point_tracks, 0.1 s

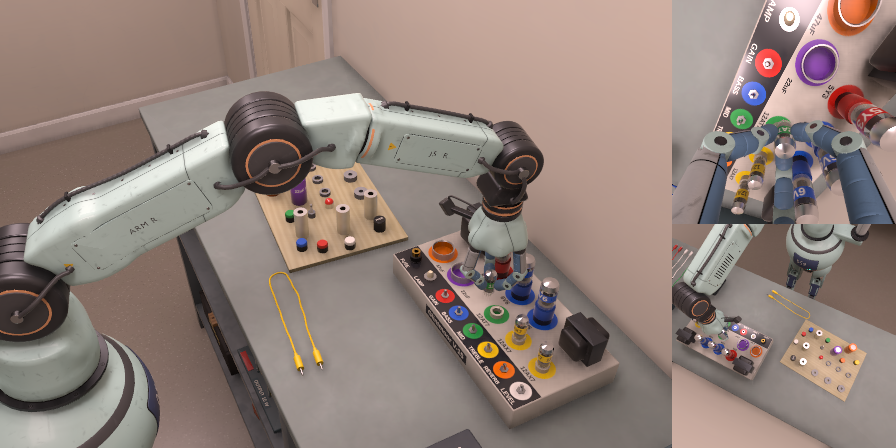R 255 91 1149, 4 75 66, 91 -29 28, 15, tips 0 -15 146, 14 8 146, -13 7 146. Base. Camera 951, -4 -75 -66
0: (498.0, 223.4, 1.070)
1: (480.4, 281.3, 1.144)
2: (498.5, 274.6, 1.154)
3: (0.000, -0.015, 0.146)
4: (0.014, 0.008, 0.146)
5: (-0.013, 0.007, 0.146)
base: (0.000, 0.000, 0.000)

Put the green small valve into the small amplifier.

0: (507.7, 235.8, 1.061)
1: (493.4, 292.0, 1.138)
2: (504.1, 288.0, 1.143)
3: (0.000, -0.004, 0.140)
4: (-0.001, 0.000, 0.138)
5: (0.002, -0.001, 0.138)
